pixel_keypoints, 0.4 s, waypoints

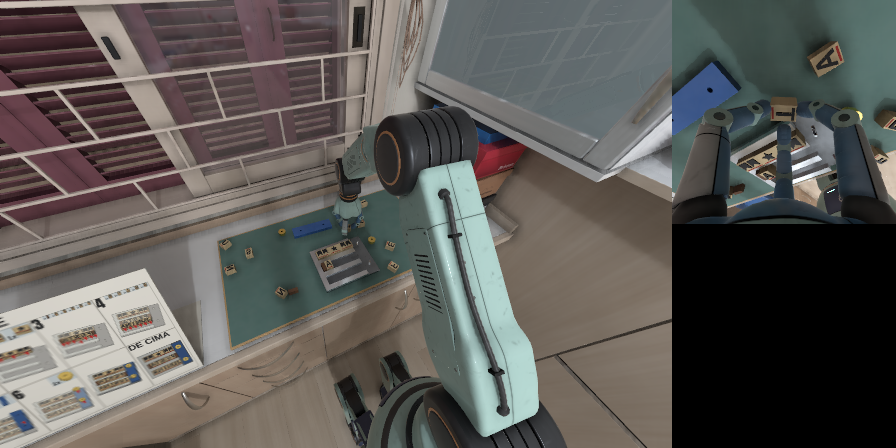R 39 11 823, 0 66 76, 75 50 -43, 29, tips 0 -25 147, 19 13 146, -17 10 145. Base. Camera 685, 0 -66 -75

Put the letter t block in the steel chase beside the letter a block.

R509473427503509426513508451t500503499i496495498m500500500
